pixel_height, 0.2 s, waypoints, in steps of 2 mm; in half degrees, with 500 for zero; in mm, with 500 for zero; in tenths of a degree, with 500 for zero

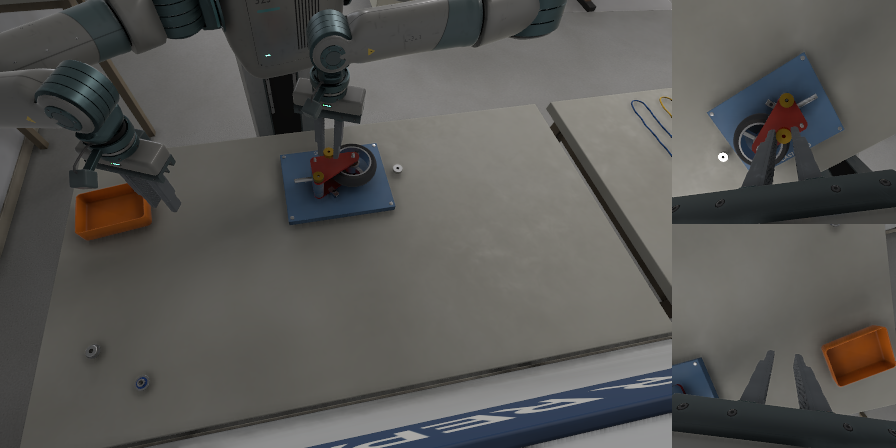R -323 580 352, 0 100 1, -97 0 23, 32. L -1 601 505, 0 100 0, -98 0 21, 24. Base. Camera 1508, 2 88 47, 100 -2 0

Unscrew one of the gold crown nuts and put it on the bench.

R164201464500500500500 L359153453500547499477 B500500500
